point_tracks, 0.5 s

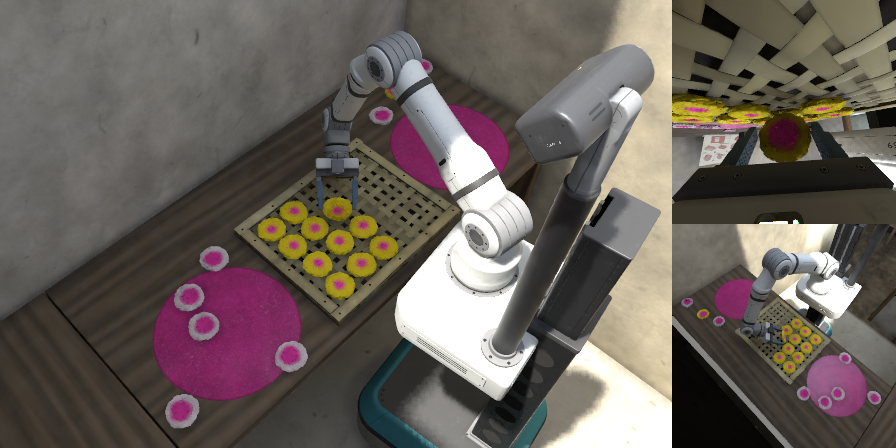R 4 -49 1643, 1 100 -8, 100 -1 2, 77. Base. Camera 1360, 1 -60 -80
0: (336.1, 158.6, 1.653)
1: (317.9, 204.3, 1.642)
2: (355.0, 204.1, 1.644)
base: (0.000, 0.000, 0.000)

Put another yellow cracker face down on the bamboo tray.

0: (336.4, 159.0, 1.680)
1: (318.9, 203.9, 1.670)
2: (354.8, 203.7, 1.672)
